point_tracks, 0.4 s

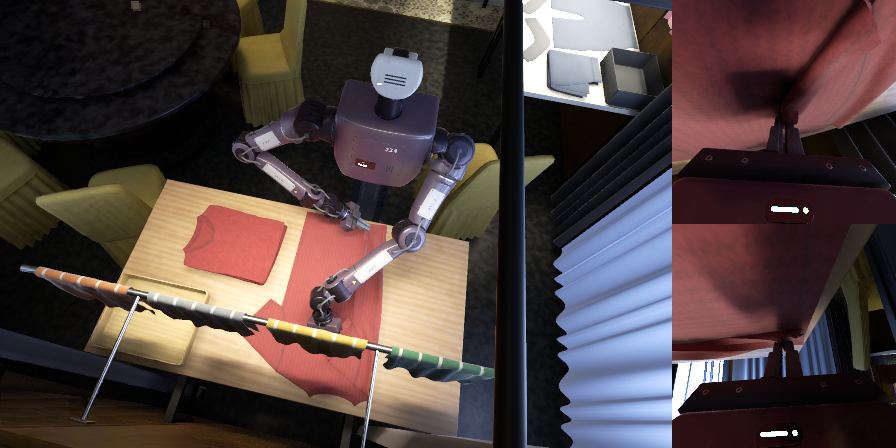R 125 13 1601, 74 44 51, 21 -87 45, 5. L -27 438 1388, 13 90 41, 93 3 -36, 3. Base. Camera 2265, 4 -45 -89
0: (344.0, 213.0, 1.541)
1: (365.0, 228.9, 1.596)
2: (366.0, 223.6, 1.607)
10: (322.6, 319.3, 1.339)
11: (330.4, 347.0, 1.383)
12: (324.3, 346.1, 1.392)
base: (0.000, 0.000, 0.000)

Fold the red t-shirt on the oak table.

0: (348.0, 212.4, 1.528)
1: (369.6, 228.3, 1.579)
2: (370.7, 222.7, 1.591)
10: (323.7, 319.2, 1.335)
11: (331.8, 347.0, 1.380)
12: (325.1, 346.0, 1.389)
